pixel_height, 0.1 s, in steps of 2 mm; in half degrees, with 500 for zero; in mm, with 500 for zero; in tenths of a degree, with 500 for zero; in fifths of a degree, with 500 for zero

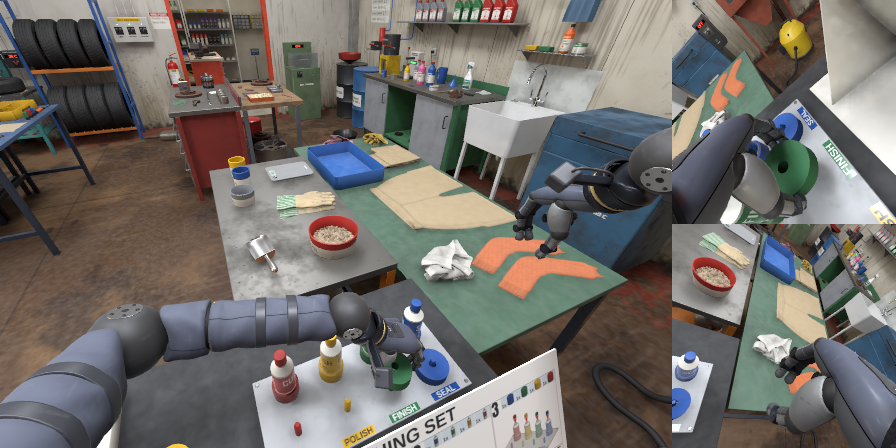R 343 319 399, 0 100 1, -4 -1 100, 32, tips 15 23 124, 24 71 126, 6 71 125, -10 41 66, -22 40 59. L 123 594 326, 0 100 0, -95 0 -31, 63, tips 15 -6 124, 23 -85 125, 6 -84 125, -10 -41 63, -21 -40 57. Base. Head 0 35. Camera 1540, 0 57 82, 100 0 0

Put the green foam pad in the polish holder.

R532241611500500500501t500501500i500500500m500500500l500500500 L394371465500500500485t500497500i500500500m500502500r500500499l501500499 B500500500 E501500
